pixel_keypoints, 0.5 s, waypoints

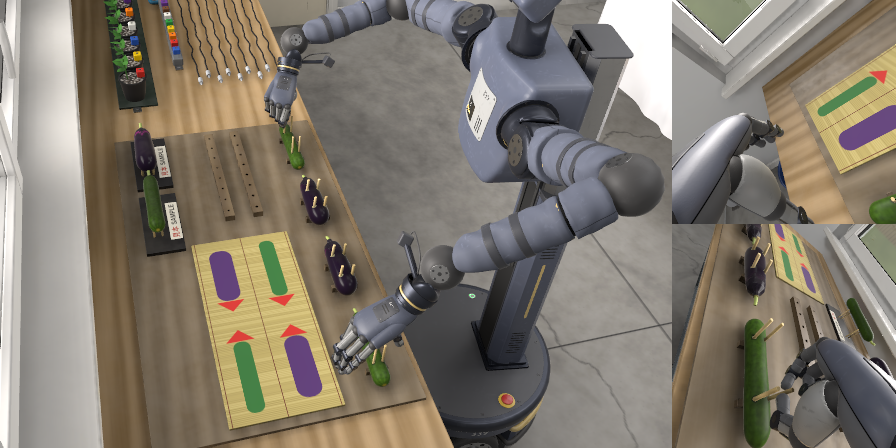R -141 -269 2030, -13 75 65, -20 62 -76, 1, tips 18 35 106, 19 56 107, 7 45 63, -11 43 56, -22 42 51. L 58 222 1325, -6 72 69, 94 -19 29, 96, tips 15 12 123, 21 -106 124, 4 -106 125, -13 -107 122, -28 -104 102. Base. Camera 2042, 6 -72 -69

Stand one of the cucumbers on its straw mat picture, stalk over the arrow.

R451272484448327486446335482t500498501i499507500m500499512r500497510l501497508 L538619500 B500500500
